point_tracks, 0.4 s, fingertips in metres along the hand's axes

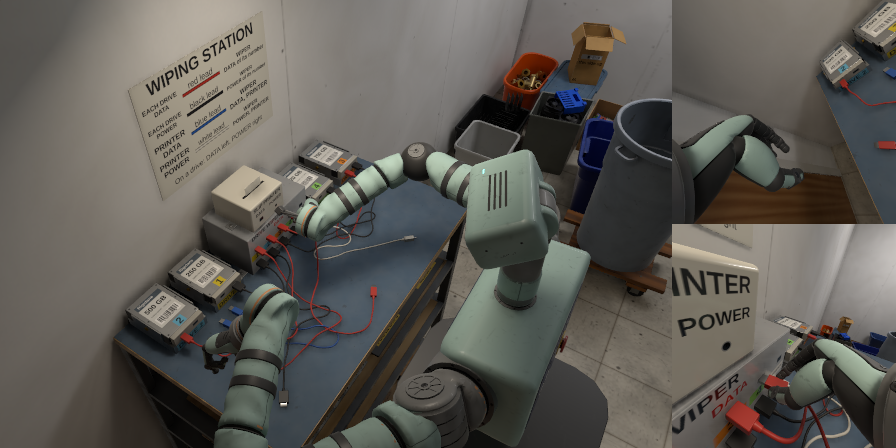R -104 -19 1471, -48 34 81, 44 -70 56, 4, tips 12 28 104, 13 51 105, 6 38 52. L -202 268 997, -2 81 58, 99 9 -10, 16, tips 13 -19 104, 13 -59 105, 6 -36 62. Base. Camera 1132, 0 -70 -71
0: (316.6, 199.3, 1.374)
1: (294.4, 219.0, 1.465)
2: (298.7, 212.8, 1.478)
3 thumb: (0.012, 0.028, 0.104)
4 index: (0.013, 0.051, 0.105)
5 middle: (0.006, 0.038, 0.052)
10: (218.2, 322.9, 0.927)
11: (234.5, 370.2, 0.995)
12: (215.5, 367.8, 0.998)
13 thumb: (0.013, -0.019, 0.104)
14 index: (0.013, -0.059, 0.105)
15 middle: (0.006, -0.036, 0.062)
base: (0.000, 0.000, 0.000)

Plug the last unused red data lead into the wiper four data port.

0: (313.1, 200.9, 1.371)
1: (293.3, 218.0, 1.468)
2: (297.7, 213.2, 1.478)
3 thumb: (0.017, 0.058, 0.090)
4 index: (0.019, 0.024, 0.091)
10: (217.9, 322.7, 0.928)
11: (234.2, 370.0, 0.996)
12: (215.2, 367.6, 0.999)
14 index: (0.012, -0.059, 0.105)
15 middle: (0.006, -0.037, 0.062)
